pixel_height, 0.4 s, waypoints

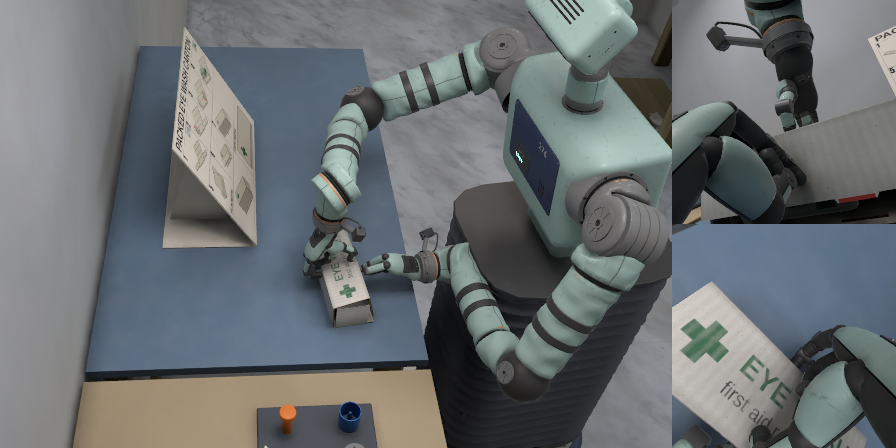R 78 1087 966, 52 85 12, -83 53 -19, 38, tips 13 5 95, 13 74 95, 5 37 62. L 127 1102 976, -87 48 6, 45 74 50, 0, tips 17 -37 68, 17 -29 98, 5 -37 63. Base. Camera 1147, 5 71 71, 100 -7 0

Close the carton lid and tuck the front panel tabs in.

R336269056498500507497t500500500i500494500m501500500 L355271044500500500500t500500500i498491505m500501500 B500500500
